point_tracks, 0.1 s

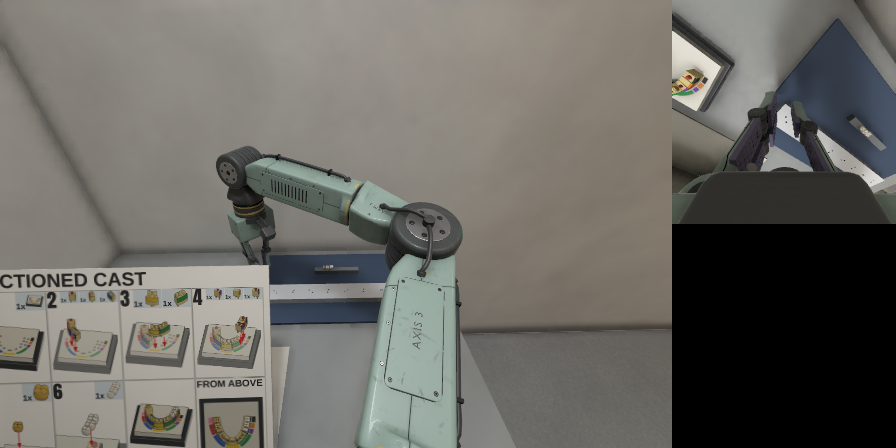R -185 96 649, 0 84 54, 75 -35 56, 18. Base. Camera 518, 0 -84 -54
0: (251.2, 220.5, 0.584)
1: (252.2, 265.5, 0.638)
2: (266.3, 258.7, 0.660)
base: (0.000, 0.000, 0.000)

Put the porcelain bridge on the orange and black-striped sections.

0: (274.7, 217.1, 0.597)
1: (274.7, 262.0, 0.649)
2: (286.3, 254.3, 0.674)
